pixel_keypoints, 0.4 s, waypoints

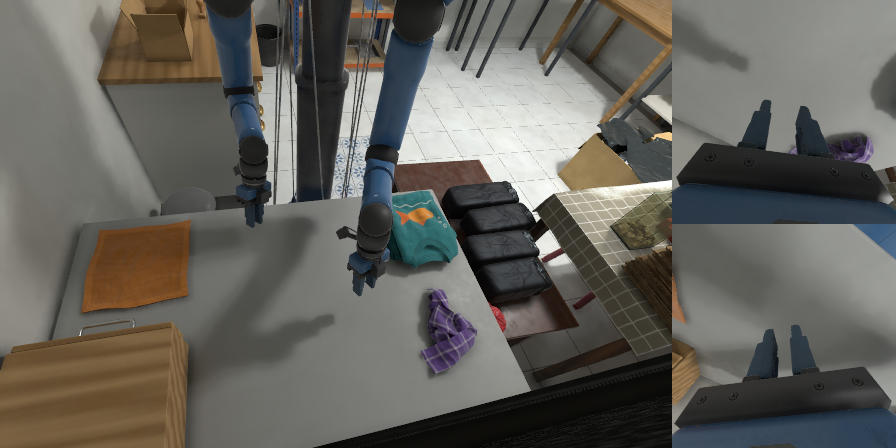R -247 -10 1009, -12 84 53, 58 -37 72, 21. L 74 163 879, -6 77 63, 79 -35 51, 34. Base. Camera 900, 10 -58 -81

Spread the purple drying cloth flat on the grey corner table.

R418440500 L560569475561612471545624476 B500500500
